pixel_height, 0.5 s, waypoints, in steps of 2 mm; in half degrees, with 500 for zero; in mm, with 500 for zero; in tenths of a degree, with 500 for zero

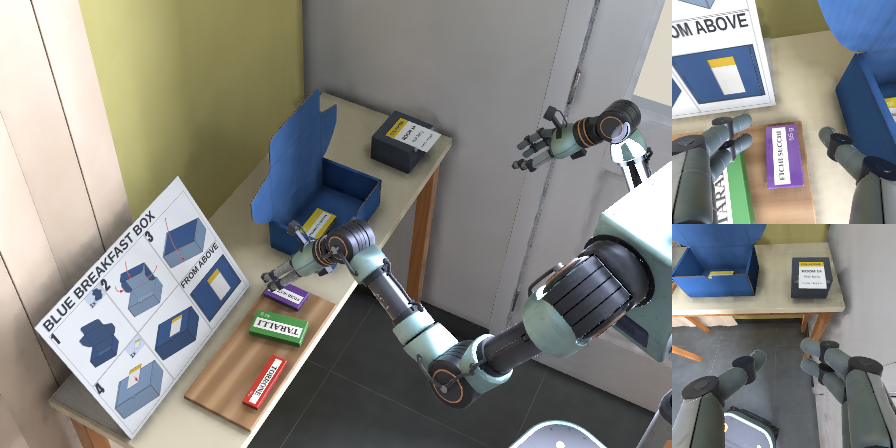R 420 1251 1343, -64 71 31, 44 0 90, 35, tips 0 -27 146, 12 25 147, -12 25 147. L -97 1361 1111, -58 75 32, 59 12 80, 70, tips 0 46 146, 12 -41 146, -12 -41 146. Base. Camera 2248, 1 74 67, 100 -1 0

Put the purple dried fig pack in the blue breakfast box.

R522155498500500500501t500500500i500500500m500500500 L281282425500500501497t500497499i500499500m500500500 B500500500
